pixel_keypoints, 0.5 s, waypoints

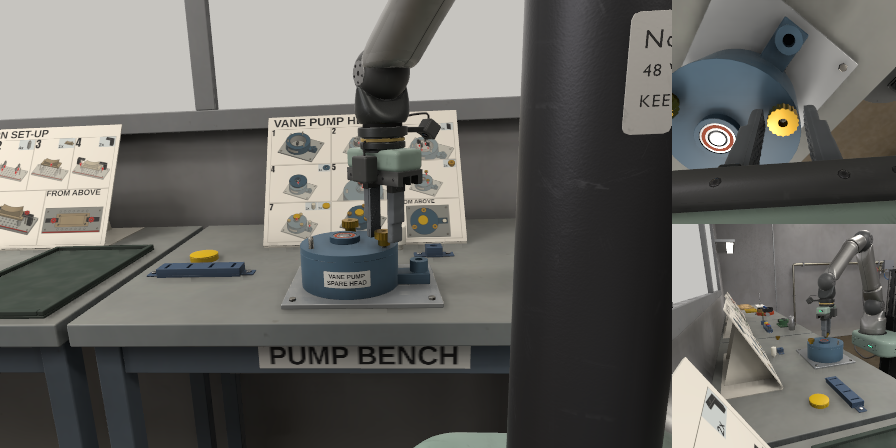R 71 11 717, 4 97 23, 59 16 -79, 35. Camera 272, -4 -97 -22

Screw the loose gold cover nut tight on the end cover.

R545387500529512461564507539
